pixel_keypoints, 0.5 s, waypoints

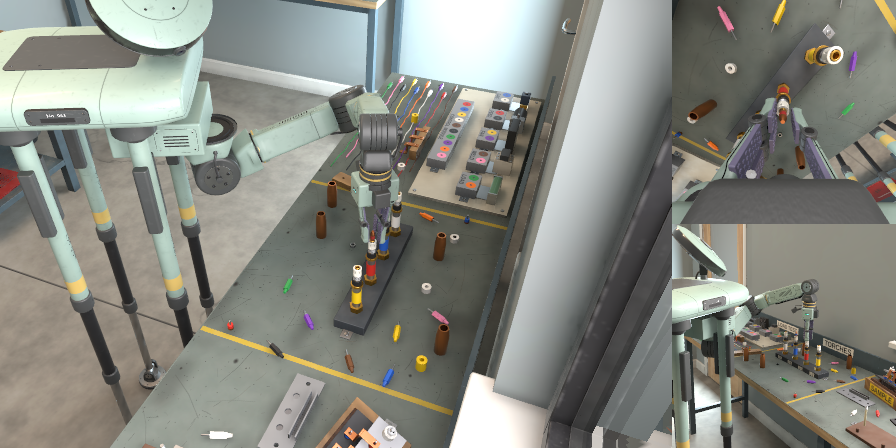R 76 18 1273, 0 77 64, -95 19 -23, 18. Base. Camera 1854, 0 -77 -64

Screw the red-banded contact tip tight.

R537443500539503506531519494 B500500500
